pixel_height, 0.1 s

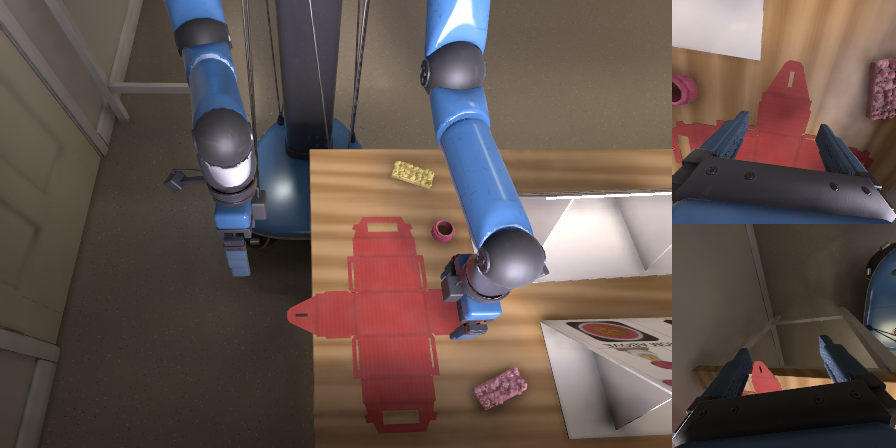R -120 663 279, 1 96 -27, -4 27 96, 94. L 246 696 189, 0 100 0, 4 0 -100, 94. Base. Camera 746, 5 90 44, 100 -6 0

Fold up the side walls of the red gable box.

R242243084 L452305042 B500500500
